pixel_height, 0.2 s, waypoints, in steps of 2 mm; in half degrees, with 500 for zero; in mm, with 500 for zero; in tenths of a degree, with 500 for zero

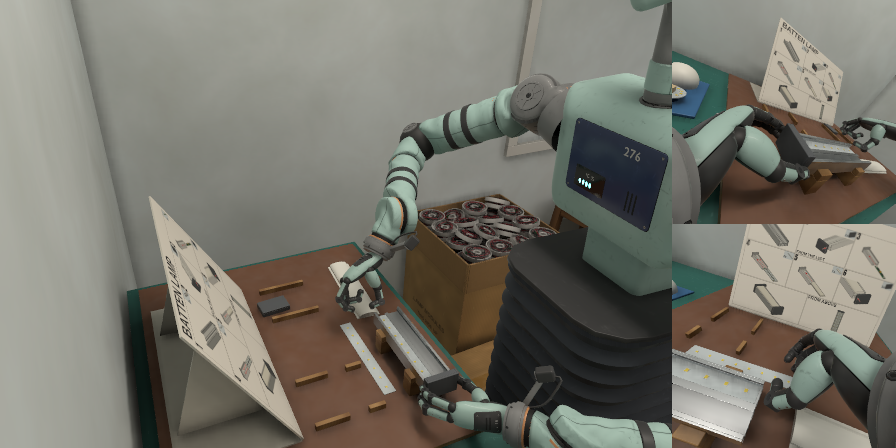R 50 651 803, 13 86 -49, -97 1 -24, 17, tips 14 18 90, 14 59 91, 5 37 62. L 174 656 618, -37 25 90, 93 2 37, 54, tips 13 -7 105, 17 -73 105, 4 -73 105. Base. Camera 1532, 0 49 87, 100 0 0

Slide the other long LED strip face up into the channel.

R354315439500492501503t500498500i499502500m500500500 L442386438500500500485t501468493i499520498m500512498 B500500500
